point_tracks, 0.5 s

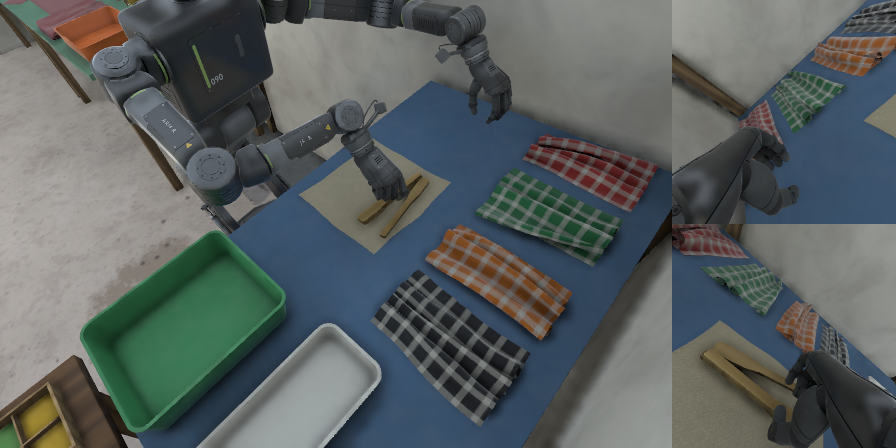R 127 -73 923, 12 61 78, 71 49 -50, 19, tips 17 23 106, 17 70 108, 6 44 74, -10 40 66, -21 39 59. L 388 -290 980, 12 61 79, -64 -56 53, 35, tips 15 -22 125, 21 -71 126, 4 -72 125, -12 -72 122, -27 -74 109. Base. Camera 740, -12 -61 -79
0: (385.0, 157.5, 0.830)
1: (379.8, 190.1, 0.933)
2: (391.9, 197.2, 0.914)
3: (0.017, 0.023, 0.106)
4: (0.017, 0.070, 0.108)
5: (0.006, 0.044, 0.074)
6: (-0.010, 0.040, 0.066)
7: (-0.021, 0.039, 0.059)
10: (491.3, 71.0, 0.885)
11: (473.0, 109.1, 0.994)
12: (490.5, 117.4, 0.965)
13: (0.015, -0.022, 0.125)
14: (0.021, -0.071, 0.126)
15: (0.004, -0.072, 0.125)
16: (-0.012, -0.072, 0.122)
17: (-0.027, -0.074, 0.109)
base: (0.000, 0.000, 0.000)

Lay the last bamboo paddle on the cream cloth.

0: (379.0, 173.9, 0.771)
1: (374.0, 206.8, 0.874)
2: (386.9, 214.9, 0.855)
5: (0.006, 0.044, 0.073)
10: (491.2, 71.0, 0.885)
11: (472.9, 109.1, 0.994)
12: (490.5, 117.4, 0.965)
15: (0.004, -0.071, 0.125)
17: (-0.027, -0.073, 0.109)
